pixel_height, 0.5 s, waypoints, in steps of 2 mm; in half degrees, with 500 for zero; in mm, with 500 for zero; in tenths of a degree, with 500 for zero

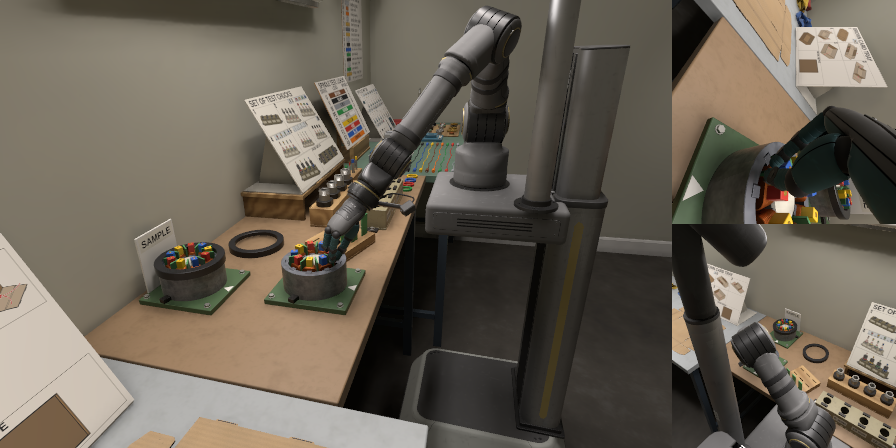R -21 365 717, -28 95 14, -68 -9 -72, 0, tips 12 29 104, 14 44 105, 6 37 53. Base. Camera 1274, -2 38 92, 100 5 0

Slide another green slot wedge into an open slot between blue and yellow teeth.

R325191522500493500513t501491500i499513500m500499506
